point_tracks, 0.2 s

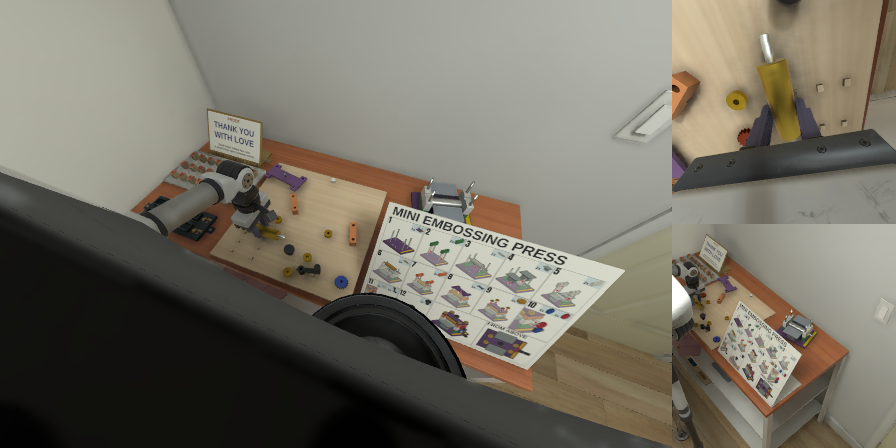R -235 16 715, -1 56 83, -35 77 -53, 32. Base. Head 22 56. Camera 640, 0 -56 -83
0: (248.2, 203.9, 0.615)
1: (264.4, 221.7, 0.728)
2: (255.6, 234.8, 0.701)
base: (0.000, 0.000, 0.000)
head: (0.383, 0.978)

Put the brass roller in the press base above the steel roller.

0: (250.9, 194.8, 0.594)
1: (265.6, 216.0, 0.704)
2: (259.9, 226.2, 0.683)
base: (0.000, 0.000, -0.001)
